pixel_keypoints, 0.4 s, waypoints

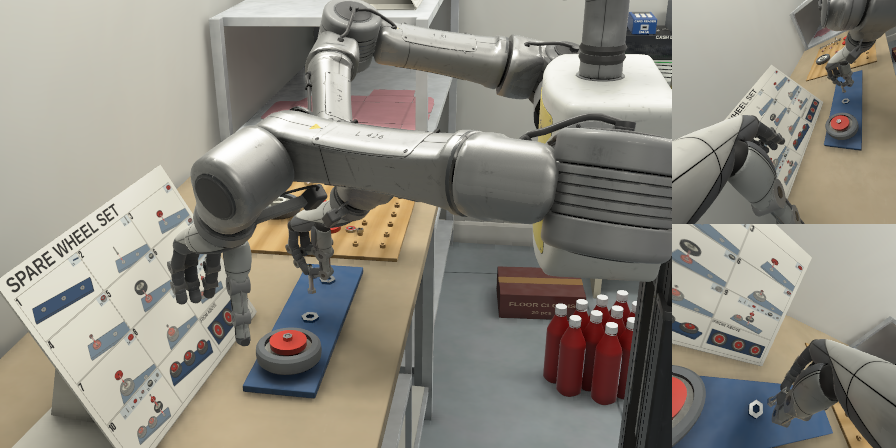R -39 82 1322, -1 89 45, -75 -30 59, 0, tips 18 43 122, 19 62 124, 7 48 68, -12 47 60. L -132 102 954, 3 91 41, 55 33 -77, 104, tips 9 10 133, 25 -112 135, 6 -113 135, -11 -113 131. Base. Camera 708, -4 -91 -41

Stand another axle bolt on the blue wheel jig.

R474476497479579496470572497t500506498i502494497m500500500r500500500 L379488501413659501366596501 B500500500
